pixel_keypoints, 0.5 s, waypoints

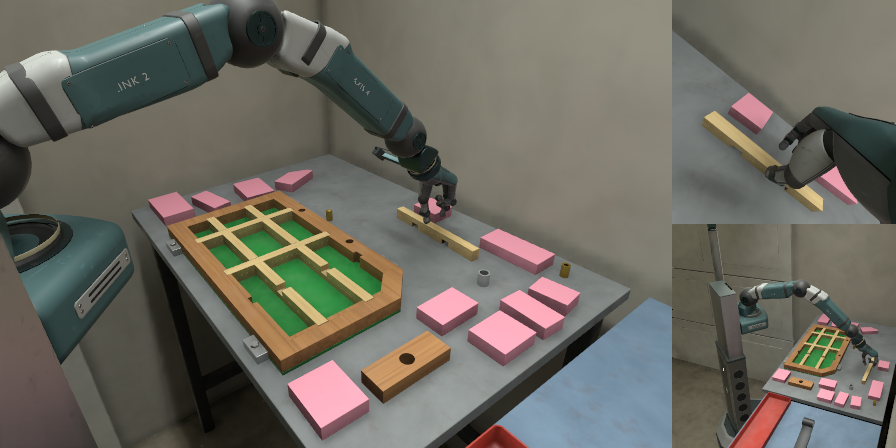R 216 -21 999, 2 86 52, 84 -29 46, 18, tips 15 24 124, 15 69 125, 6 44 74. Base. Camera 524, -5 -88 -48

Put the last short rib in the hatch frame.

R603429514590506514603499514t500500500i500500500m500500500 B500500500
